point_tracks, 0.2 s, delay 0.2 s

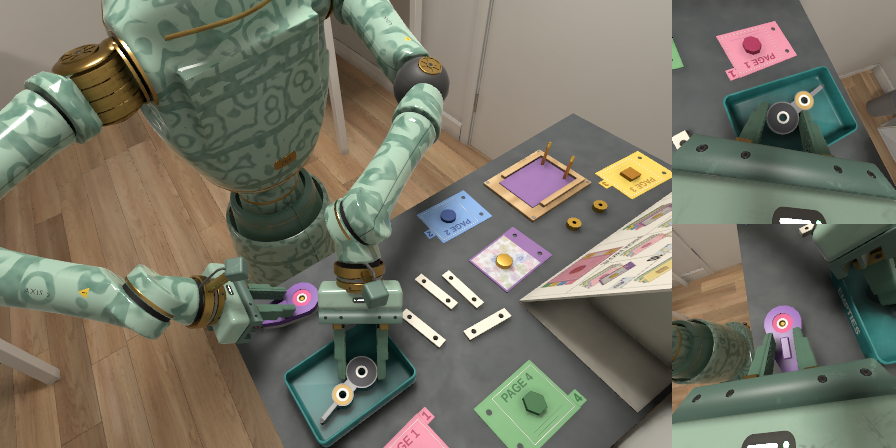R -86 124 640, 69 14 71, 48 64 -59, 26. L 36 202 564, 3 99 13, -100 2 7, 44. Camera 596, -13 -62 -77
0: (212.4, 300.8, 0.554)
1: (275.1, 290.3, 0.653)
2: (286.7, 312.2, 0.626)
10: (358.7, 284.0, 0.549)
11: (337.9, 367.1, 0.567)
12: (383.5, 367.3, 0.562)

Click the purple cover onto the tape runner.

0: (212.5, 301.4, 0.555)
1: (275.2, 290.7, 0.653)
2: (286.8, 312.7, 0.626)
10: (358.7, 286.8, 0.555)
11: (332.9, 368.9, 0.573)
12: (388.6, 369.2, 0.567)
